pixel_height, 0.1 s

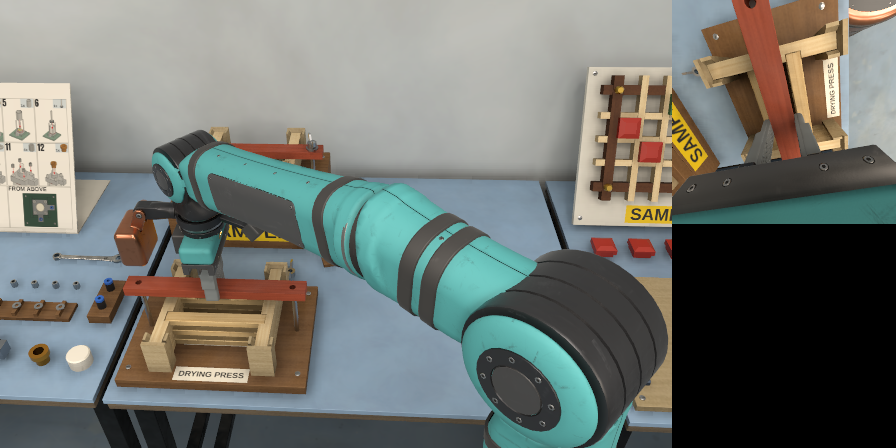R -207 685 703, 0 100 0, -6 0 -100, 29. Camera 802, -1 63 78, 100 2 0

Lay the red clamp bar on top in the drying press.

R214287110500500500492
